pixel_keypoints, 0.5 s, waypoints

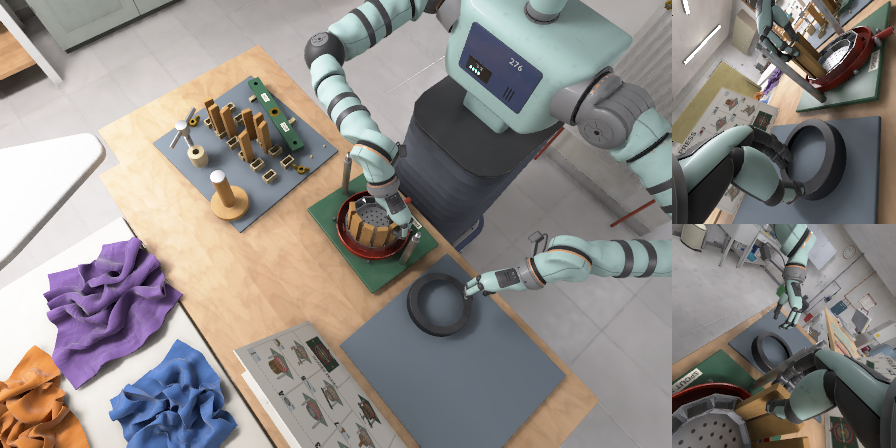R 131 4 896, -2 41 91, 54 77 -34, 12, tips 13 27 105, 20 51 106, 6 52 105. L 314 153 884, -13 53 84, 98 -6 19, 26, tips 12 -20 105, 20 -59 105, 5 -58 105. Base. Camera 952, 4 -40 -92

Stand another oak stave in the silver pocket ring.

R567434423549463437565492428t500490500i500511500m500510500 L666567500651600501630603499t500500500i500500500m500500500 B500500500
